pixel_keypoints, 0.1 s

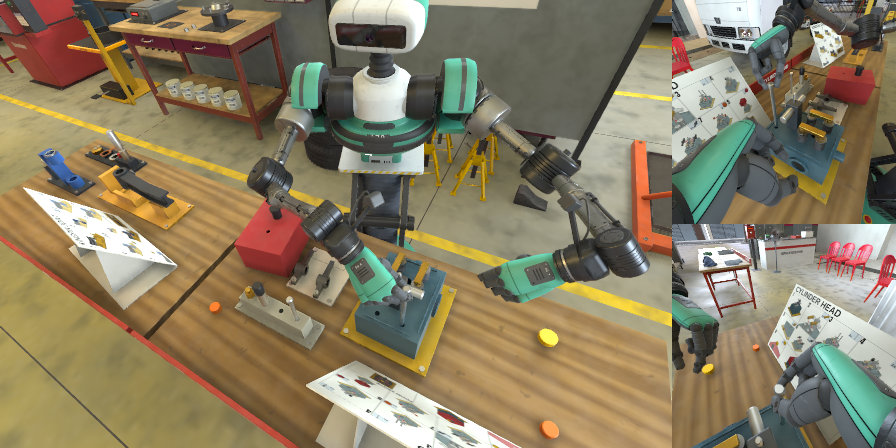R 138 133 654, 65 38 66, 26 70 -67, 5, tips 15 33 124, 16 60 125, 7 45 63, -10 43 56, -22 42 51. L 330 104 690, -11 20 97, 93 -32 17, 12, tips 15 -28 124, 15 -66 126, 6 -43 74, -10 -40 66, -22 -39 60. Base. Camera 1647, -10 -68 -73

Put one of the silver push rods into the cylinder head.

R533574505566593502569604508t501512496i502488496m500500500r500500500l501500500 L692566500658569499648574501t500500500i500500500m500500500r500500499l500500500 B500500500
